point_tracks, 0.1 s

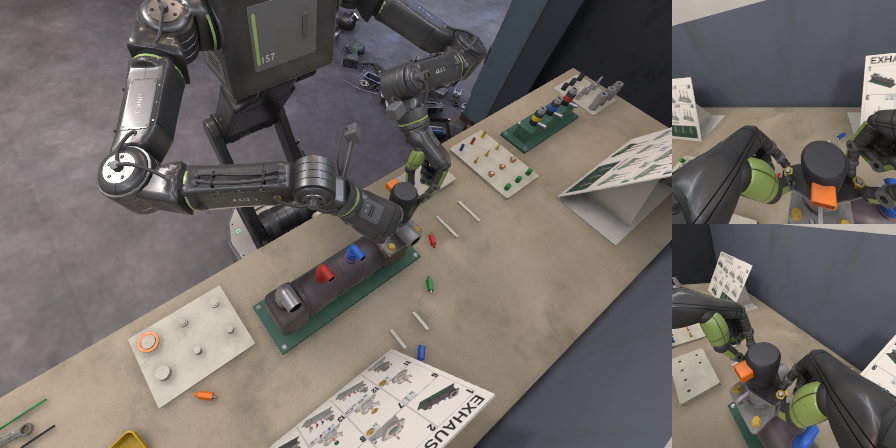R 91 -13 731, 12 13 98, 91 38 -16, 3, tips 15 34 124, 16 62 125, 6 43 73, -10 41 65, -21 39 60. L 172 -64 768, -22 81 54, -91 -37 17, 2, tips 15 -35 124, 16 -59 125, 6 -44 71, -10 -40 64, -21 -40 58. Base. Camera 821, 6 -53 -85
0: (380.7, 206.0, 0.613)
1: (375.0, 214.4, 0.733)
2: (385.8, 218.8, 0.730)
3: (0.015, 0.034, 0.124)
4: (0.016, 0.062, 0.125)
5: (0.006, 0.043, 0.073)
6: (-0.010, 0.041, 0.065)
7: (-0.021, 0.039, 0.060)
10: (437.8, 139.5, 0.703)
11: (411.4, 190.8, 0.770)
12: (421.2, 194.5, 0.766)
13: (0.015, -0.035, 0.124)
14: (0.016, -0.059, 0.125)
15: (0.006, -0.044, 0.071)
16: (-0.010, -0.040, 0.064)
17: (-0.021, -0.040, 0.058)
base: (0.000, 0.000, 0.000)

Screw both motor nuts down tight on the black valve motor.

0: (380.6, 206.1, 0.613)
1: (374.6, 214.4, 0.734)
2: (386.0, 219.1, 0.730)
3: (0.015, 0.031, 0.125)
4: (0.016, 0.058, 0.125)
5: (0.006, 0.043, 0.074)
6: (-0.010, 0.040, 0.066)
10: (437.7, 139.6, 0.703)
11: (411.6, 191.0, 0.770)
12: (420.8, 194.4, 0.767)
13: (0.016, -0.042, 0.122)
14: (0.017, -0.053, 0.124)
15: (0.006, -0.044, 0.068)
16: (-0.010, -0.040, 0.060)
17: (-0.020, -0.040, 0.056)
